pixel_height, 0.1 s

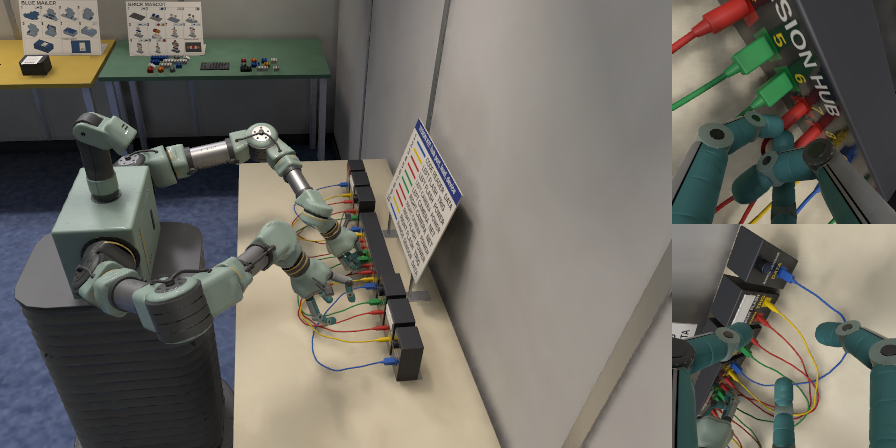R 37 905 885, 57 82 7, -82 57 -10, 59, tips 0 -37 146, 32 19 146, -32 18 147. L 112 1077 1228, 56 83 7, 82 -56 11, 14, tips 0 -28 101, 8 -4 144, -7 -4 144. Base. Camera 1127, 2 60 80, 100 -4 0

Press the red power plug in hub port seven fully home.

R336304222500500500501t500501500i500500500m500500500 L359263051500500499499t500500500i486508491m515507490
